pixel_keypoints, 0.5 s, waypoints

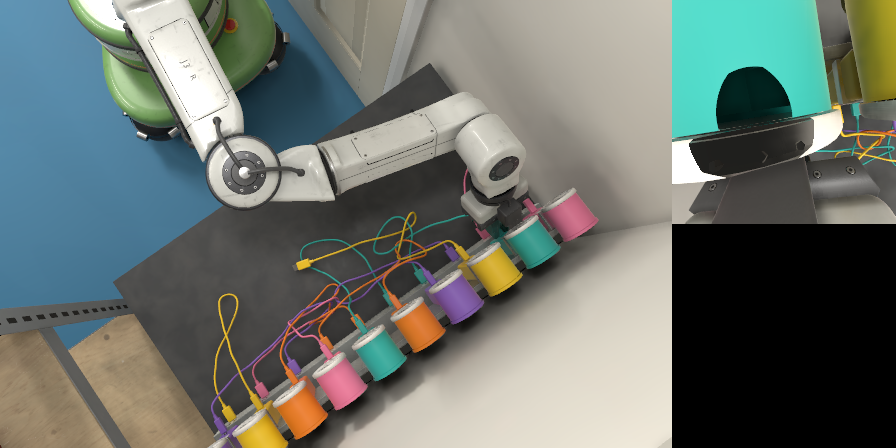R 275 4 993, 27 47 84, -81 58 -6, 10. Base. Camera 1124, 0 -10 -100

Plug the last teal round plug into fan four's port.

R656446499669487500647512499 B500500500
